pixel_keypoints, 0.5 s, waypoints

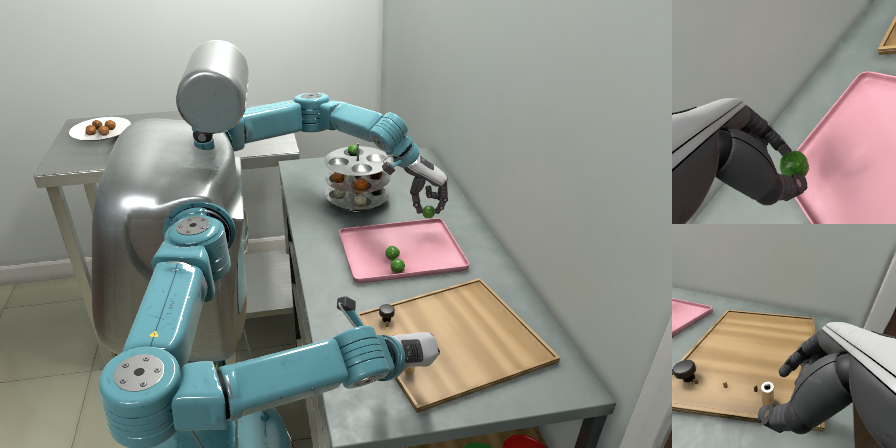R 117 222 975, -8 34 94, 99 -10 12, 25, tips 15 19 124, 15 75 126, 6 43 74. L 228 -38 1396, 2 84 54, -100 -1 5, 15, tips 15 -26 124, 16 -68 126, 7 -44 67. Base. Camera 793, -2 -84 -54

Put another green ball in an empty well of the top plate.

R582677500t500500500i500500500m500500500 L562351501556417503564420500t500493498i501507499m500500499
